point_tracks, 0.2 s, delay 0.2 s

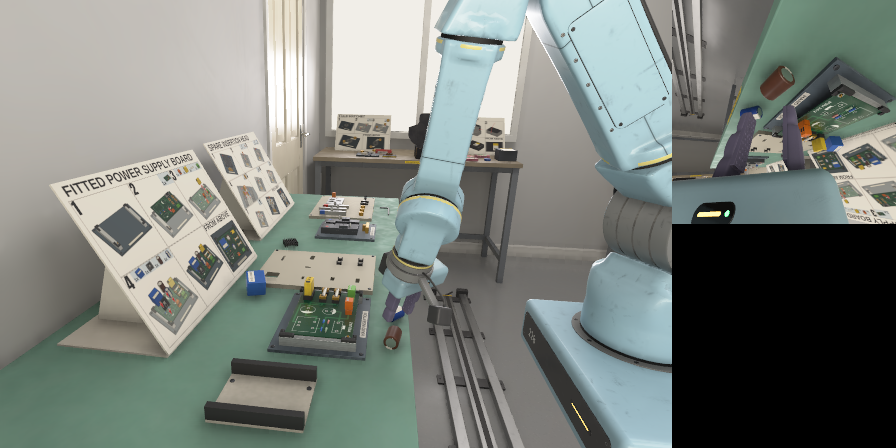R 90 143 665, -20 83 52, -81 16 -56, 33. Camera 383, 2 -96 -29
0: (412.9, 252.4, 0.603)
1: (402.4, 306.9, 0.680)
2: (378.5, 316.0, 0.651)

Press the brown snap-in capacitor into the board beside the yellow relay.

0: (399.9, 264.5, 0.579)
1: (402.6, 311.9, 0.665)
2: (370.6, 313.4, 0.659)
